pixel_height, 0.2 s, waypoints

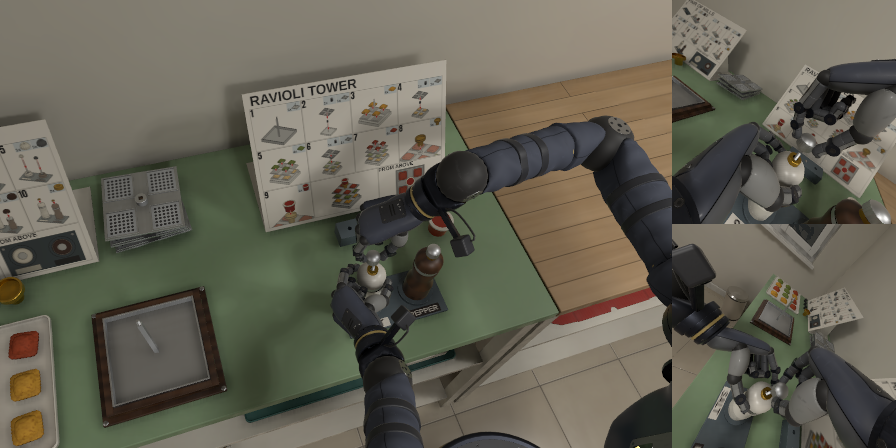R 125 815 435, -1 100 -1, -99 -1 -14, 10, tips 15 31 124, 16 65 125, 7 45 62, -10 43 56, -22 41 51. L 124 875 425, 41 45 79, 89 0 -46, 30, tips 15 -14 124, 16 -75 125, 6 -44 63, -10 -41 57, -22 -41 52. Base. Camera 1015, 6 85 52, 100 -7 0

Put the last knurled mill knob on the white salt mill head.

R375259197499500501490t501512496i502488496m500500500r500500500l501499501 L369275141500500500485t501481497i502518496m500500500r500500500l500500500
